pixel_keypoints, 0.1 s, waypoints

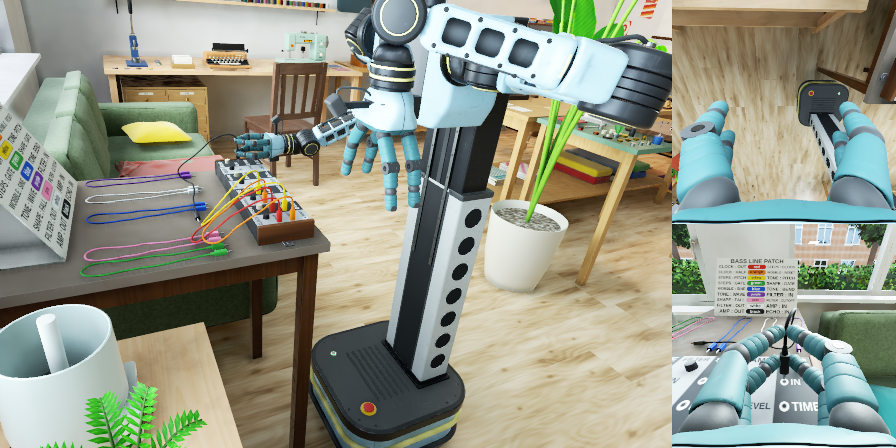R -289 -232 1325, -90 13 -42, -43 -46 78, 0, tips 19 -6 132, 19 10 132, -19 11 131, -19 -10 131. L 61 -61 642, -8 89 46, -43 -44 79, 112, tips 19 66 131, 19 -66 131, -19 -66 131, -19 66 131. Base. Camera 525, 8 -89 -46

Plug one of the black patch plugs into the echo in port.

R441386504404392502403387507t500524486i500466478m500470481r500530482 L552311499 B500500500
